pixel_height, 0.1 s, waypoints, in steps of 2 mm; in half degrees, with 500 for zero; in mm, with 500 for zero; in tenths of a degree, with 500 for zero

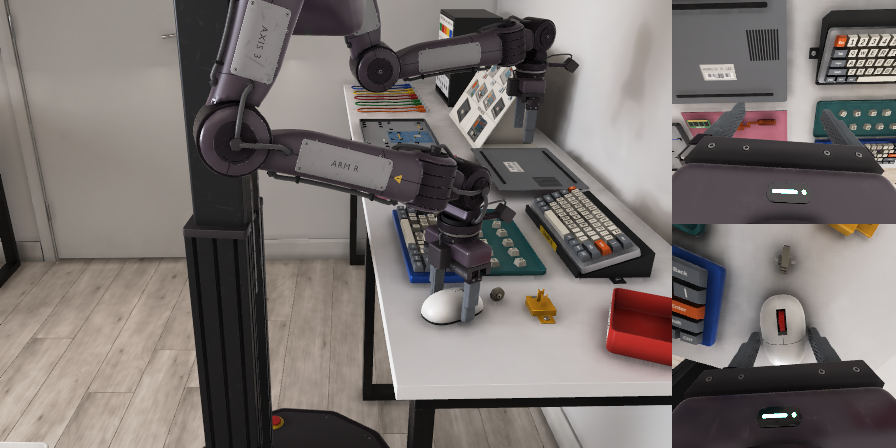R 191 547 903, 0 100 0, 49 0 -87, 70. L 425 400 1410, 0 100 0, -8 0 -100, 110. Base. Camera 1386, 0 41 91, 100 0 0

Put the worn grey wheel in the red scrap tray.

R451299421500500500500 L523129493500500500500 B501500500
